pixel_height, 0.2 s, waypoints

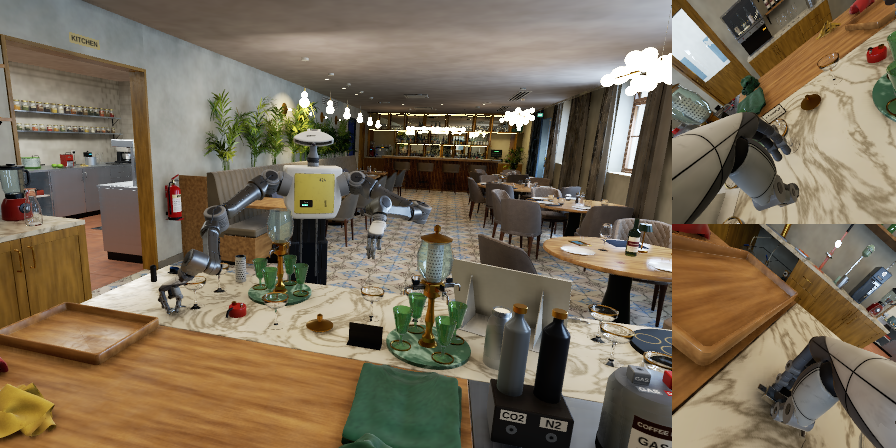R -637 678 1486, 0 100 0, -98 0 19, 19, tips 15 28 134, 26 55 136, 7 71 135, -11 47 60. L 176 488 1704, 0 100 0, 23 -1 97, 42, tips 14 -22 134, 26 -80 135, 6 -80 135, -11 -44 71. Base. Camera 702, 1 21 98, 100 -3 0

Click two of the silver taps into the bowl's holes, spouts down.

R167307024500512500485t501517496i498492496m499491497r500499500 L371253214t500500500i500500500m500499500r500500499 B500500500
